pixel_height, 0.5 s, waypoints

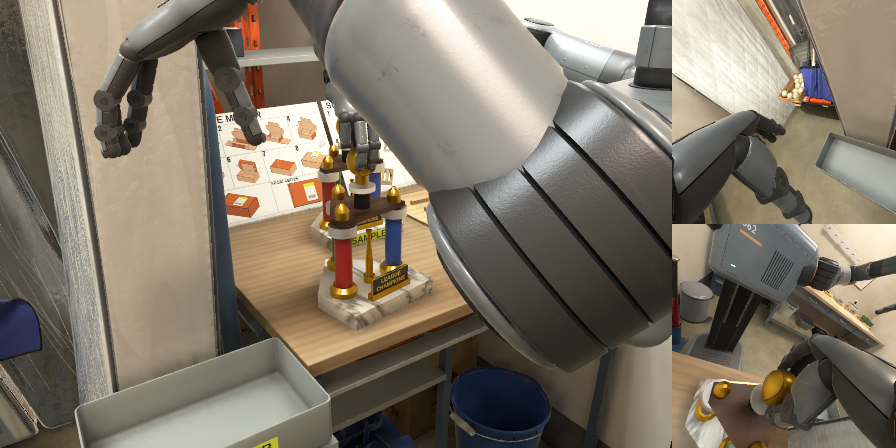R 38 240 886, 1 100 -1, 21 -1 -98, 48, tips 17 11 123, 26 76 125, 6 75 125, -14 43 56. L -138 102 477, 1 100 1, 100 -1 1, 96, tips 17 13 122, 29 -106 123, 6 -107 125, -18 -107 121. Base. Camera 509, -1 38 93, 100 3 0

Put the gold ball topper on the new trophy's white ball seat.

R360158268500620500485t501510499i500495499m500496499r500499500 L189133408500500500500 B500500500
